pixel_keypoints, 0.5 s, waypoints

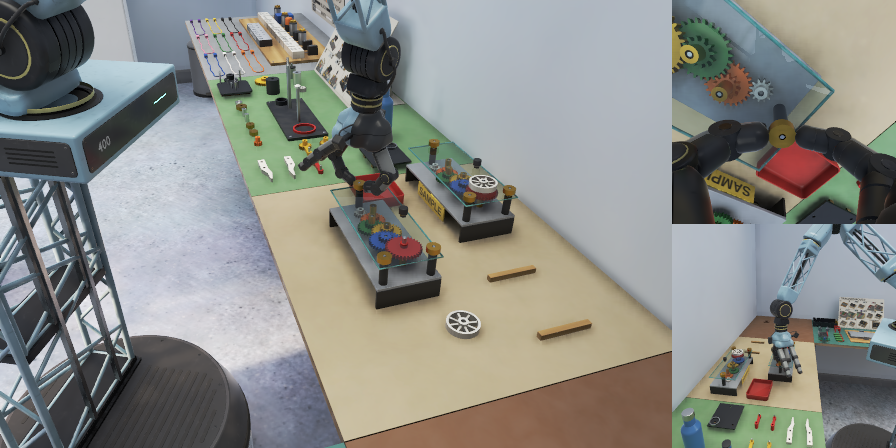R 48 -80 1167, -6 81 58, -80 -39 46, 23, tips 0 -26 158, 30 125 157, 0 20 160, -30 125 157. Base. Camera 666, 0 -84 -54

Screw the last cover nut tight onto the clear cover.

R525365498525446502518437498t500521489i500486511m500471482r500486511 B500500500
